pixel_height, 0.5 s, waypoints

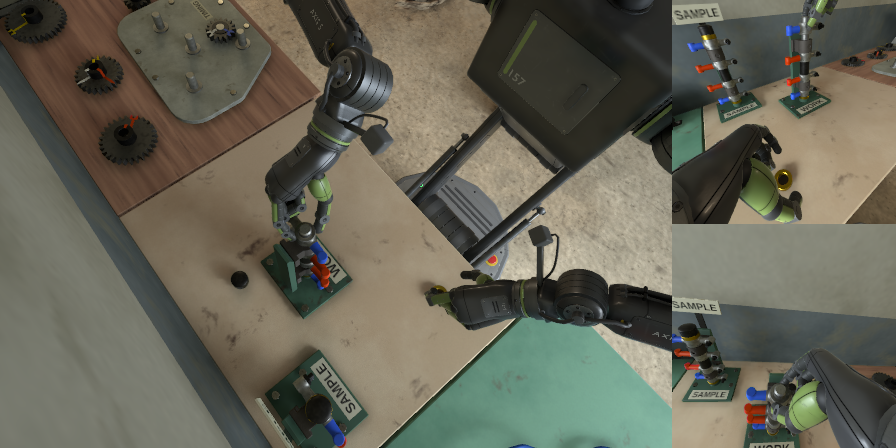R -15 575 221, 14 87 -46, -95 -1 -32, 13, tips 15 27 124, 15 66 125, 7 45 63, -10 43 56, -22 42 51. L 246 742 185, -21 87 46, 91 0 41, 38, tips 16 -9 119, 16 -80 112, 6 -44 74, -10 -40 66, -21 -39 59. Camera 796, 5 93 37, 100 -6 0

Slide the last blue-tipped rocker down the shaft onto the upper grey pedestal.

R303232210500500500507t500494500i501506500m500500500r500499499l501499500 L446283054500500500491t499493487i501502496m500500501r500500500l500500500
